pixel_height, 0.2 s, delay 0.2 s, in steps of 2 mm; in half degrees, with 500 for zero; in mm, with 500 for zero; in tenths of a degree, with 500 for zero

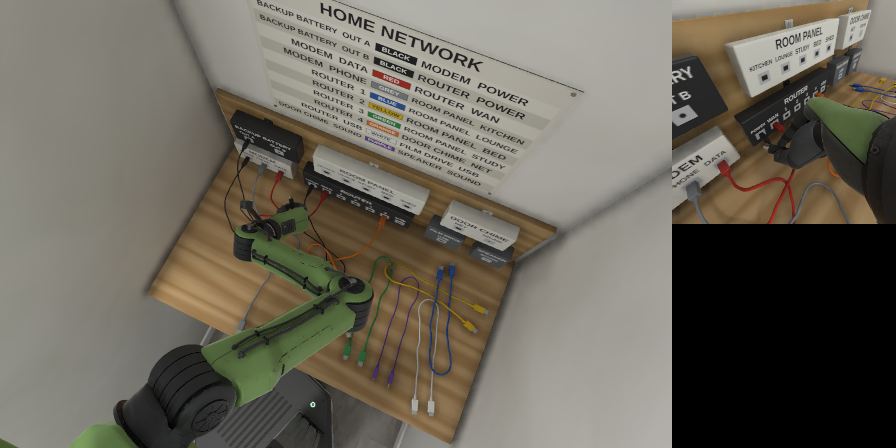R -122 1138 422, -10 78 62, 99 4 11, 1, tips 15 34 125, 17 56 126, 6 45 62, -10 43 55. Base. Camera 2063, -1 95 31, 100 1 0

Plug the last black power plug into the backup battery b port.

R292206463500500500499t504515495i502486495m500500500r500499501 B500500523
